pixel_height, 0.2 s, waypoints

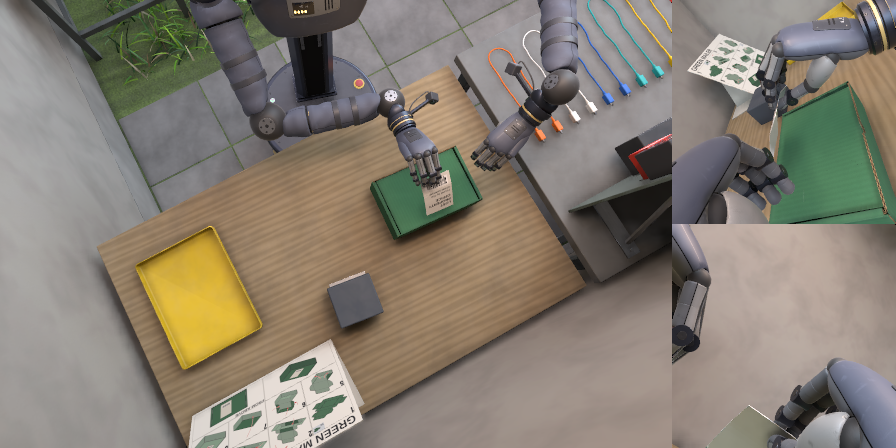R 236 989 264, 36 50 -79, 20 -87 -46, 0, tips 15 42 123, 20 52 124, 4 52 125, -12 49 120, -27 50 110. L 367 1006 339, -12 99 -12, 71 17 68, 34, tips 15 -22 124, 21 -71 125, 4 -71 125, -12 -72 121, -27 -73 109. Base. Camera 1174, 0 99 15, 100 0 0

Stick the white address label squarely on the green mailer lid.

R432178186500500500501t501517493i500489495m500494496r500500500l500501500 L482151168500500500501t500500500i500500500m500500500l500500500
